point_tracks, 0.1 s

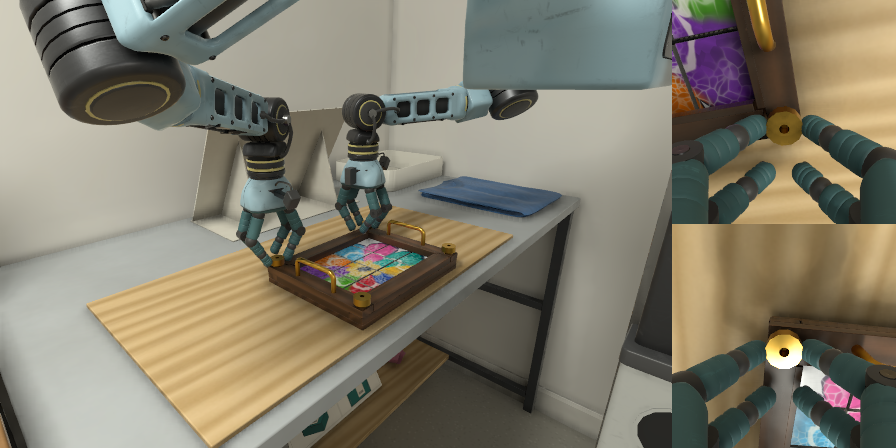R 55 -1 815, 2 94 34, 80 19 -57, 20, tips 18 -18 131, 19 18 131, -19 14 130, -19 -14 130. L -109 48 680, 1 94 34, -82 21 -54, 20, tips 19 18 131, 19 -19 131, -19 -14 130, -19 14 130. Base. Camera 332, -1 -94 -34
0: (362.1, 164.4, 0.774)
1: (353.7, 220.5, 0.826)
2: (369.9, 224.2, 0.803)
3: (0.018, -0.018, 0.131)
4: (0.019, 0.018, 0.131)
5: (-0.019, 0.014, 0.130)
6: (-0.019, -0.014, 0.130)
10: (266.3, 183.0, 0.639)
11: (260.4, 254.2, 0.669)
12: (281.7, 248.4, 0.691)
13: (0.019, 0.018, 0.131)
14: (0.019, -0.019, 0.131)
15: (-0.019, -0.014, 0.130)
16: (-0.019, 0.014, 0.130)
base: (0.000, 0.000, 0.000)

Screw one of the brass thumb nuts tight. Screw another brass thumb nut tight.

0: (358.8, 163.4, 0.783)
1: (356.5, 219.1, 0.834)
2: (360.3, 222.5, 0.814)
3: (0.018, -0.003, 0.125)
4: (0.019, -0.005, 0.120)
5: (-0.019, -0.004, 0.121)
6: (-0.019, 0.005, 0.121)
10: (273.6, 182.3, 0.643)
11: (270.9, 250.3, 0.683)
12: (284.3, 250.2, 0.683)
13: (0.019, 0.003, 0.125)
14: (0.019, 0.005, 0.120)
15: (-0.019, 0.005, 0.120)
16: (-0.019, -0.005, 0.120)
